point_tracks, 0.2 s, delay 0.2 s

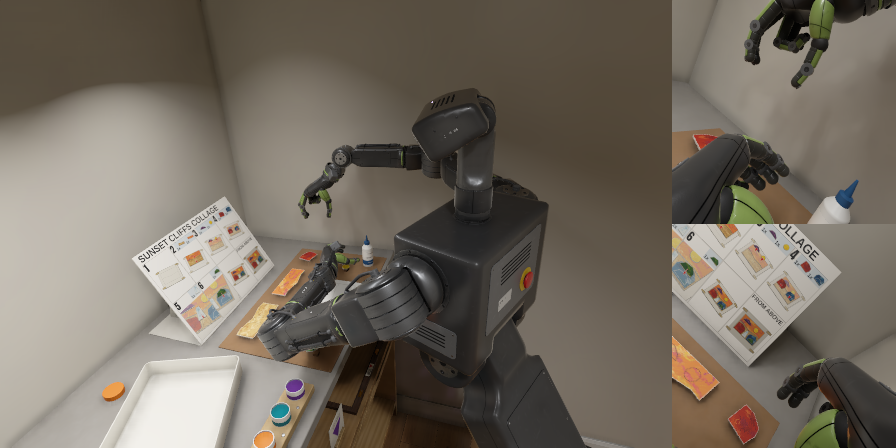R -64 -34 1405, 8 89 44, -98 -1 20, 62, tips 15 8 124, 24 85 125, 6 85 125, -10 40 66, -21 39 60. L 42 99 1365, 72 0 69, 62 45 -65, 62, tips 15 -9 124, 21 -85 126, 4 -85 125, -12 -86 122, -27 -88 109. Base. Camera 769, -9 -89 -44
0: (312.5, 179.8, 1.352)
1: (328.1, 213.0, 1.397)
2: (304.7, 213.0, 1.413)
3: (0.015, 0.008, 0.124)
4: (0.024, 0.085, 0.125)
5: (0.006, 0.085, 0.125)
6: (-0.010, 0.040, 0.066)
7: (-0.021, 0.039, 0.060)
10: (320.4, 255.0, 1.282)
11: (355.6, 259.4, 1.338)
12: (339.9, 247.0, 1.391)
13: (0.015, -0.009, 0.124)
14: (0.021, -0.085, 0.126)
15: (0.004, -0.085, 0.125)
16: (-0.012, -0.086, 0.122)
17: (-0.027, -0.088, 0.109)
base: (0.000, 0.000, 0.000)

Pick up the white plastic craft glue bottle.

0: (312.4, 179.9, 1.352)
1: (328.1, 213.0, 1.397)
2: (304.6, 213.0, 1.413)
4: (0.023, 0.086, 0.125)
6: (-0.010, 0.040, 0.067)
7: (-0.021, 0.040, 0.060)
10: (326.1, 254.1, 1.296)
11: (360.7, 258.5, 1.352)
12: (344.9, 246.3, 1.405)
13: (0.015, -0.008, 0.124)
15: (0.004, -0.086, 0.125)
